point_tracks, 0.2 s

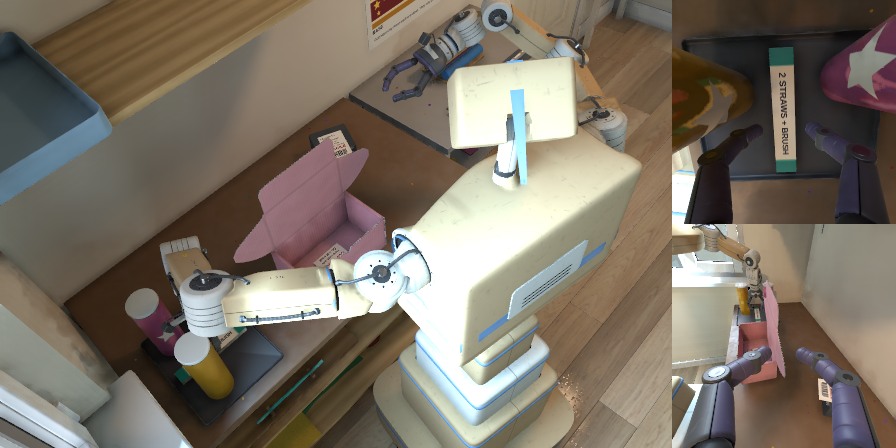R 139 -324 1362, -77 63 9, -49 -68 55, 28, tips 0 -23 146, 0 22 146. L -313 278 1345, 0 70 72, -69 -52 50, 50, tips 0 34 146, 0 -33 147. Base. Camera 1259, -12 -61 -79
0: (430.4, 58.3, 1.351)
1: (397.1, 95.9, 1.349)
2: (386.4, 85.2, 1.375)
3: (0.000, -0.023, 0.146)
4: (0.000, 0.022, 0.146)
10: (196.3, 308.9, 1.259)
11: (197.1, 329.1, 1.363)
12: (213.7, 347.1, 1.327)
13: (0.000, 0.034, 0.146)
14: (0.000, -0.033, 0.147)
base: (0.000, 0.000, 0.000)

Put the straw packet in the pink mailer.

0: (430.4, 58.4, 1.351)
1: (397.0, 95.9, 1.349)
2: (386.4, 85.2, 1.375)
4: (0.000, 0.022, 0.147)
10: (199.6, 315.2, 1.280)
11: (200.1, 334.5, 1.385)
12: (216.6, 352.5, 1.349)
